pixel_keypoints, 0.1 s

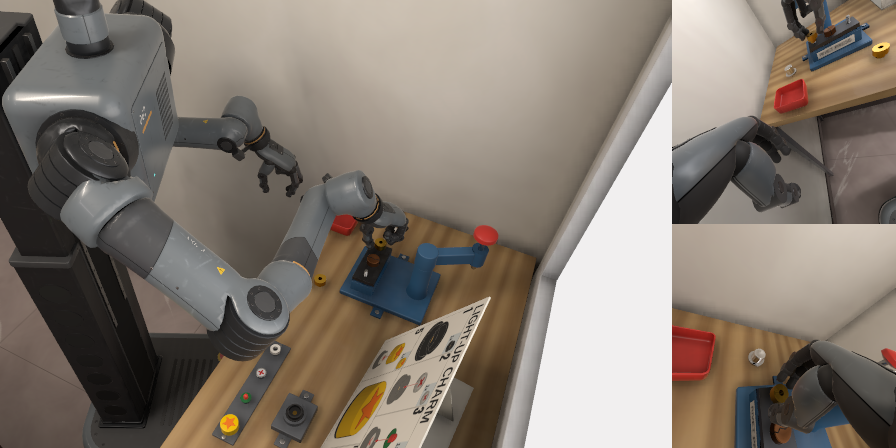R 97 34 1164, -7 70 71, 88 -30 38, 32, tips 17 22 124, 26 71 124, 6 71 124, -13 40 66. L -146 -89 1325, -17 70 69, -98 -7 -17, 40, tips 17 -18 123, 26 -75 124, 6 -75 125, -13 -40 67. Base. Camera 932, 6 -70 -71

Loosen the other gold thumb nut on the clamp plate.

R551462502534520509553522493t500499500i500500500m500499500r500500500 L446390500427445500454447501t500500500i500500500r500500499 B500500500
